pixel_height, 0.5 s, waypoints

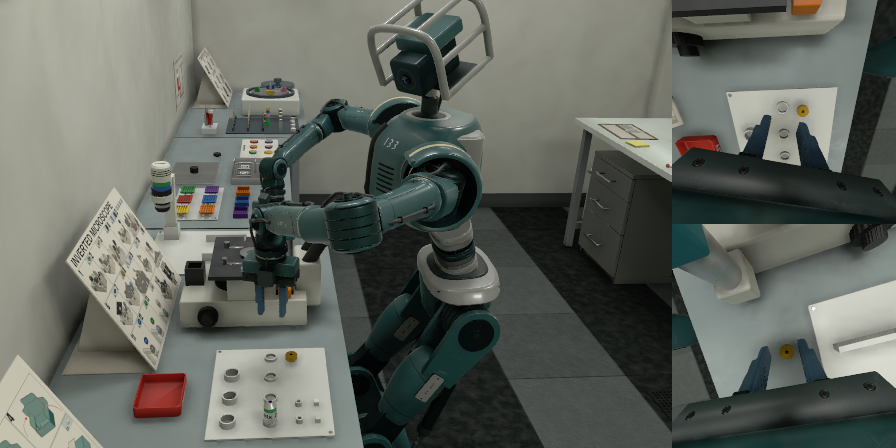R -155 779 1686, 1 96 -27, -100 0 -3, 38. L -116 724 1234, 1 100 0, 98 -1 -18, 36. Base. Camera 847, 1 39 92, 100 -3 0

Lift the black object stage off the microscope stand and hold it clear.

R270239086458547473500 L237260215502589501500 B500500500
